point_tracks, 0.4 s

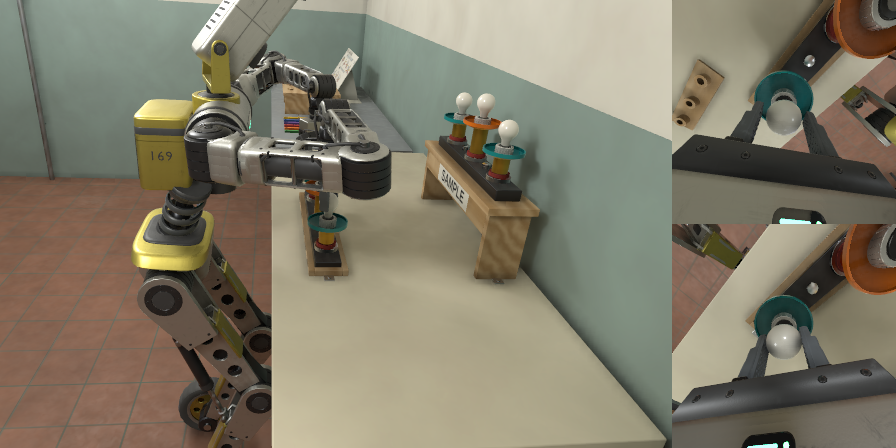R -16 -51 1192, -6 90 43, 39 -37 84, 43. L -50 -181 1460, -7 90 43, -83 19 -53, 56. Base. Camera 618, 7 -90 -43
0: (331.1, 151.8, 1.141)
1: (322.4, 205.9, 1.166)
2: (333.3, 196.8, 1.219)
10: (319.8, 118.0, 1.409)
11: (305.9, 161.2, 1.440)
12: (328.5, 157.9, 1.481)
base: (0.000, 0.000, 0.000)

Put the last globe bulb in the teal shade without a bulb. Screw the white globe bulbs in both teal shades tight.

0: (331.2, 152.4, 1.141)
1: (315.9, 202.0, 1.187)
2: (340.0, 201.6, 1.198)
10: (319.8, 118.0, 1.409)
11: (312.6, 162.4, 1.435)
12: (322.2, 156.8, 1.486)
